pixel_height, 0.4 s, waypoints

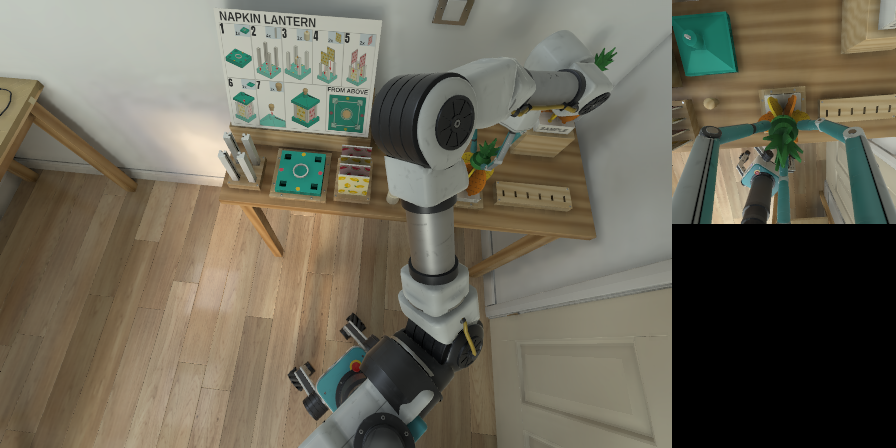R 384 709 460, 0 100 -1, 76 0 -65, 46, tips 0 -29 200, 25 15 199, -25 14 199. Base. Camera 893, 0 93 36, 100 0 0

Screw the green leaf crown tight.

R484155185501398501499t500500500i500499500m500500500 B500500500
